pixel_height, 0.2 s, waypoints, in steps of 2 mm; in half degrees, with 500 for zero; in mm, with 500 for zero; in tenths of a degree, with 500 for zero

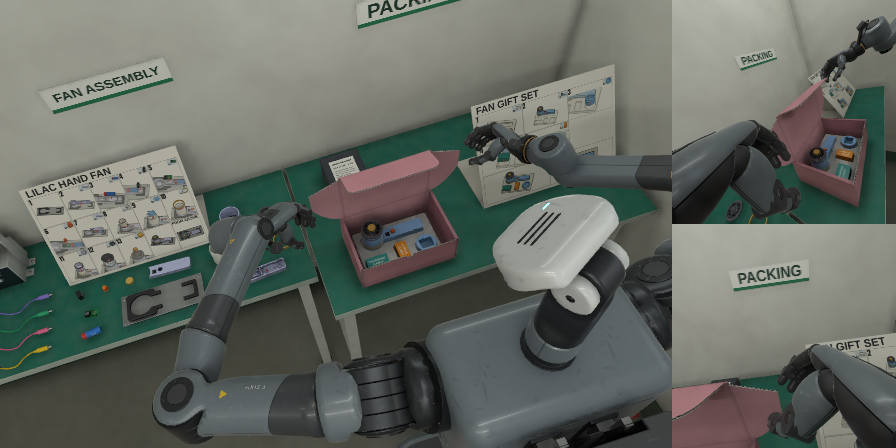R 242 988 895, -71 70 11, 5 -10 99, 38, tips 16 20 123, 26 74 125, 6 74 125, -15 74 121. L -177 994 681, 35 93 6, -35 19 -92, 37, tips 17 -20 123, 26 -74 124, 6 -74 124, -15 -75 121. Base. Camera 2004, -8 81 58, 99 10 0

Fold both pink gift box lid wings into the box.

R472144507490498507499t500500500i500499500r500500500 L296229512496484492501t500500500i500500500m500499500r500500500 B500500500
